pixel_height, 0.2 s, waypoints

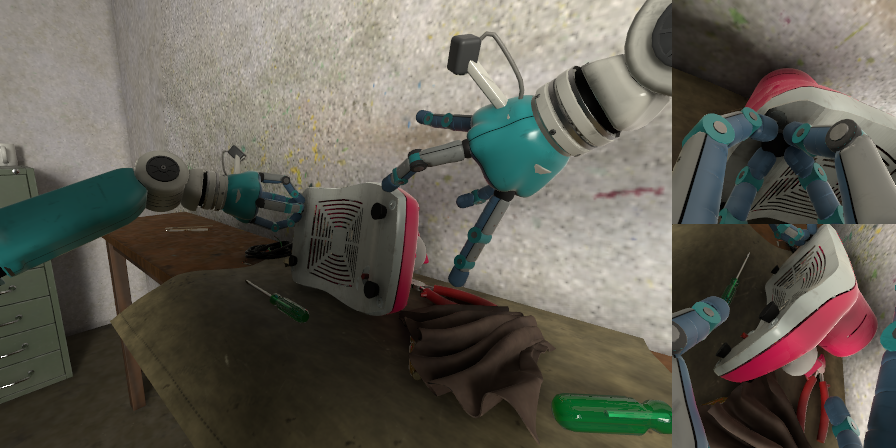R 102 41 352, -51 49 71, 86 22 47, 95, tips 0 -54 123, 92 0 112, 0 54 123, -95 0 110. L -67 89 572, 87 23 44, 24 -97 2, 13, tips 0 9 121, 15 0 120, 0 -17 121, -10 0 118. Head 44 12. Camera 235, 0 21 98, 100 0 0

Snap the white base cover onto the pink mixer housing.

R431191194500500500499t500500501i504500496m500500500r498500498 L298204146500499500487t501478483i465494468m502541456r524492484 E500500
